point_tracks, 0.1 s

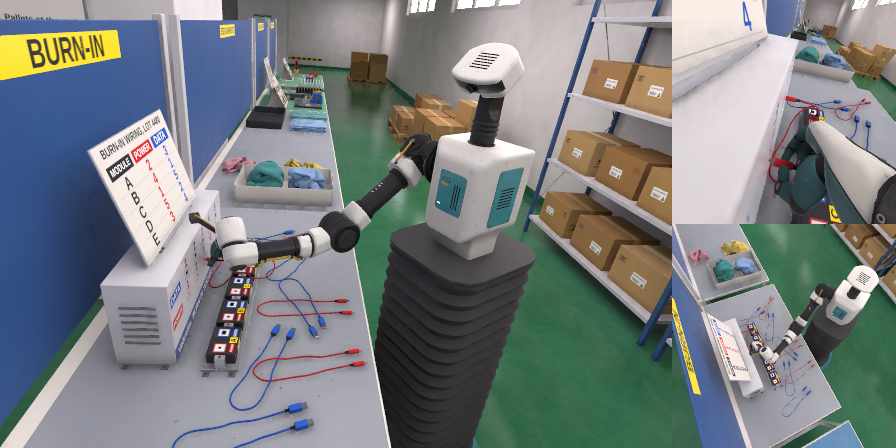R -372 115 1215, -50 75 42, 9 -44 89, 0, tips 16 35 106, 19 55 108, 7 45 62, -10 43 56, -22 42 51. Base. Camera 1619, 8 -89 -44
0: (226.6, 231.5, 1.164)
1: (209.8, 263.0, 1.206)
2: (212.2, 259.4, 1.224)
3: (0.016, 0.035, 0.106)
4: (0.019, 0.055, 0.108)
5: (0.007, 0.045, 0.062)
6: (-0.010, 0.043, 0.056)
7: (-0.022, 0.042, 0.051)
base: (0.000, 0.000, 0.000)

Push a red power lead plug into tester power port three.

0: (226.4, 231.3, 1.164)
1: (209.6, 262.8, 1.206)
2: (212.0, 259.3, 1.224)
3: (0.020, 0.053, 0.095)
4: (0.023, 0.038, 0.097)
5: (0.007, 0.044, 0.063)
6: (-0.011, 0.043, 0.055)
